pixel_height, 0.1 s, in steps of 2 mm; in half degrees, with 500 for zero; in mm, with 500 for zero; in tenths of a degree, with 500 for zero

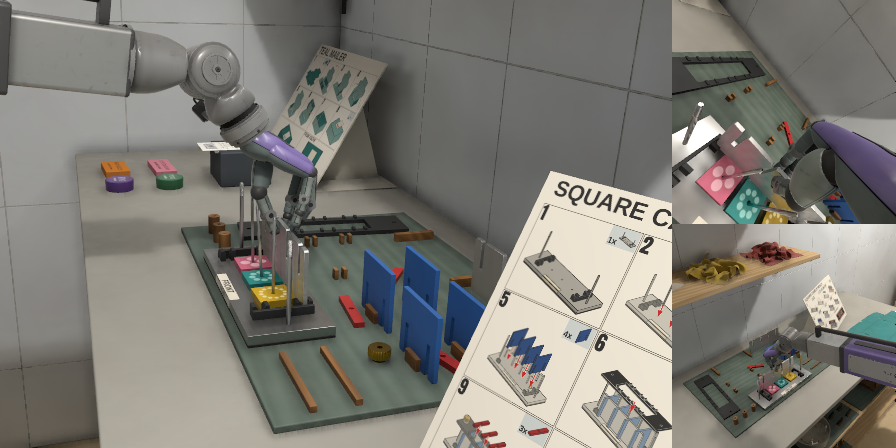R -59 325 963, 0 99 -14, 91 6 40, 1, tips 15 37 122, 21 53 121, 5 53 123, -13 52 119, -28 49 106. Base. Camera 1229, 1 32 95, 100 -4 0

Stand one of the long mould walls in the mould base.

R281226450500500500499t497522490i500491497m500492496r501497499 B500500500
